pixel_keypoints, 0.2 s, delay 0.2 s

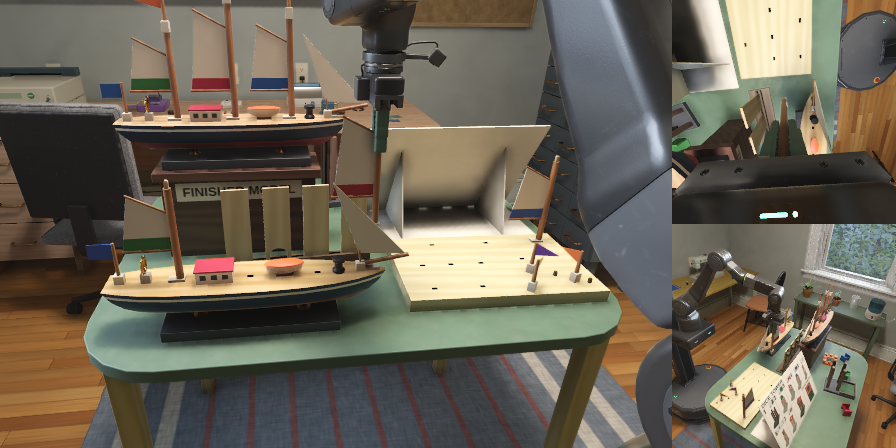R 75 -140 815, -1 90 44, 12 44 -89, 12. Base. Camera 524, 2 -90 -44

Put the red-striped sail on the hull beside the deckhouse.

R490254428489367427491373438 B500500500
